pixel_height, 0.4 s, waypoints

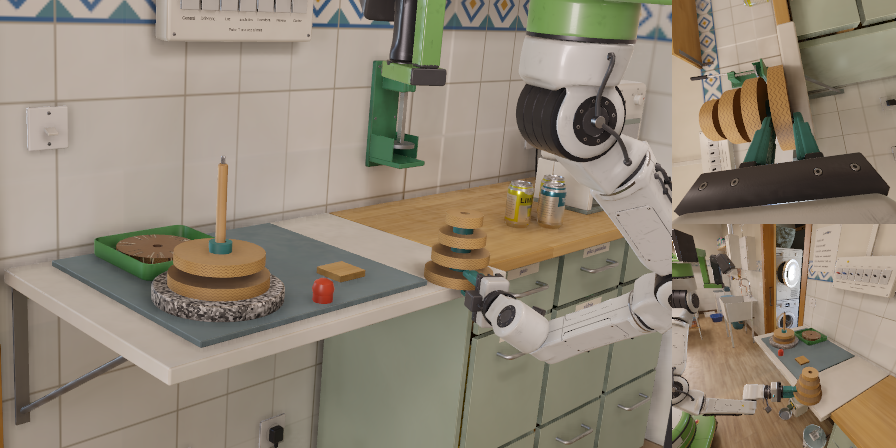R 311 575 1734, -26 -1 97, -1 100 1, 28. Base. Camera 586, 2 26 97, 100 -7 0

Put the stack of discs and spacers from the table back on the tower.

R468281012500500500472 B500500500
